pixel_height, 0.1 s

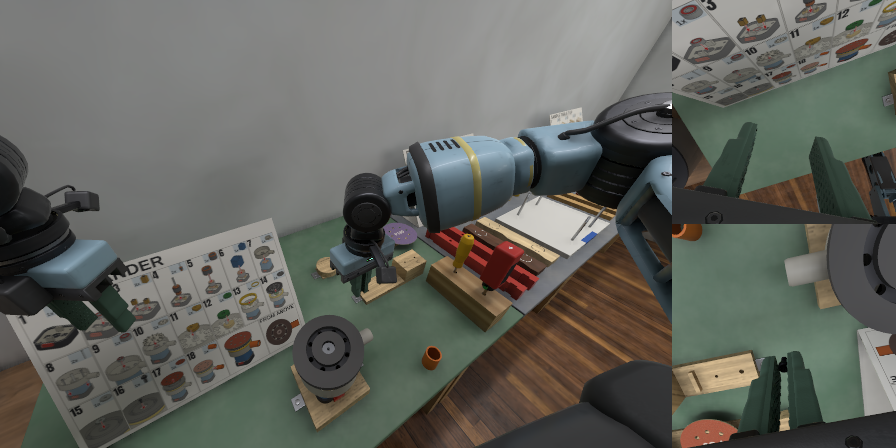R 49 397 315, 1 100 2, -85 2 -52, 8. L -307 288 177, 0 100 -1, 100 0 -5, 44. Base. Head -16 36. Camera 567, 0 59 80, 100 0 0

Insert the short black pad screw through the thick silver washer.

R346300194499500500492 L103319279 B500500500
